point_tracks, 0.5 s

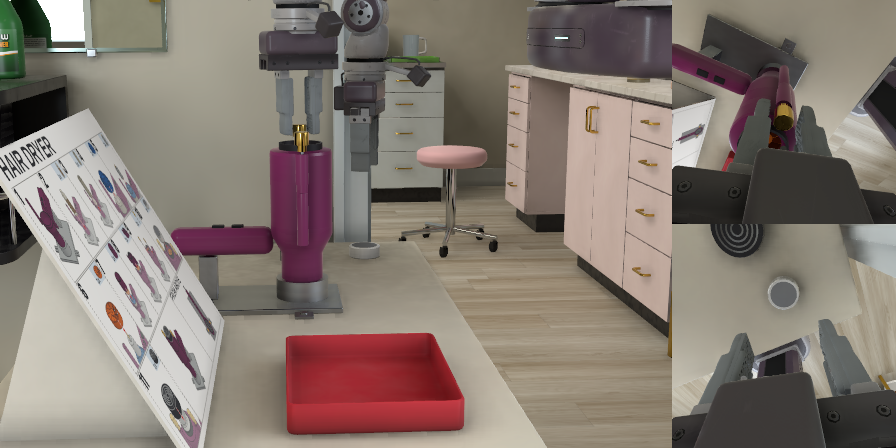R 44 -98 1537, 0 98 20, 20 -19 96, 62. L -48 -131 1318, 1 98 20, 95 -7 30, 26. Base. Camera 361, 0 -98 -20
0: (364.0, 81.2, 1.514)
1: (359.1, 163.0, 1.498)
2: (368.2, 156.1, 1.577)
10: (297.1, 31.9, 1.294)
11: (315.2, 123.3, 1.326)
12: (281.7, 124.7, 1.311)
base: (0.000, 0.000, 0.000)

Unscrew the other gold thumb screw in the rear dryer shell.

0: (363.8, 81.3, 1.514)
1: (359.1, 163.1, 1.498)
2: (368.1, 156.1, 1.577)
10: (297.5, 31.8, 1.295)
11: (310.9, 125.0, 1.302)
12: (287.1, 122.7, 1.335)
